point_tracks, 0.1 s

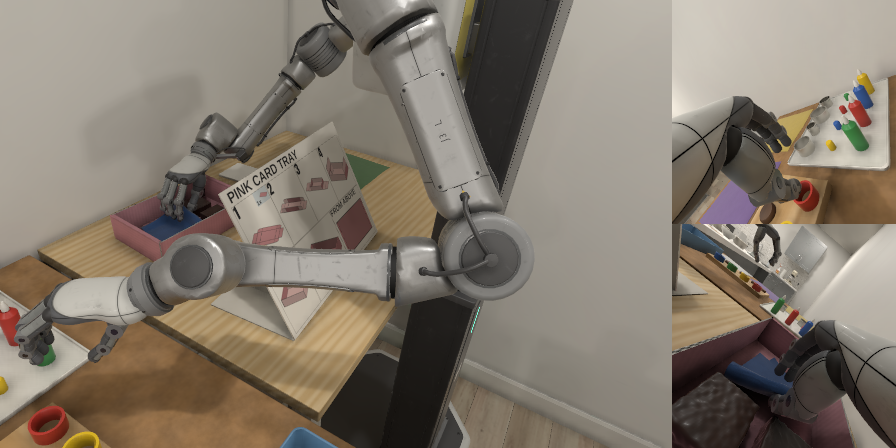R -370 -25 1081, -21 96 20, -33 12 -94, 26, tips 15 30 134, 25 72 135, 7 72 135, -12 73 132. L -351 162 592, -48 77 42, 86 33 38, 44, tips 14 -20 134, 25 -81 135, 7 -81 135, -11 -82 131. Base. Camera 630, 7 -84 -54
0: (189.9, 164.0, 1.056)
1: (188.5, 211.7, 1.102)
2: (176.3, 213.6, 1.059)
3: (0.015, 0.030, 0.134)
4: (0.025, 0.072, 0.135)
5: (0.007, 0.072, 0.135)
6: (-0.012, 0.073, 0.132)
10: (93.5, 280.5, 0.541)
11: (96.6, 350.4, 0.604)
12: (43.7, 339.4, 0.579)
13: (0.014, -0.020, 0.134)
14: (0.025, -0.081, 0.135)
15: (0.007, -0.081, 0.135)
16: (-0.011, -0.082, 0.131)
base: (0.000, 0.000, 0.000)

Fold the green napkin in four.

0: (191.5, 159.9, 1.056)
1: (190.1, 207.7, 1.102)
2: (177.9, 209.5, 1.059)
4: (0.025, 0.071, 0.135)
10: (93.6, 280.5, 0.541)
11: (96.6, 350.5, 0.604)
12: (43.6, 339.4, 0.579)
14: (0.025, -0.080, 0.135)
16: (-0.011, -0.081, 0.132)
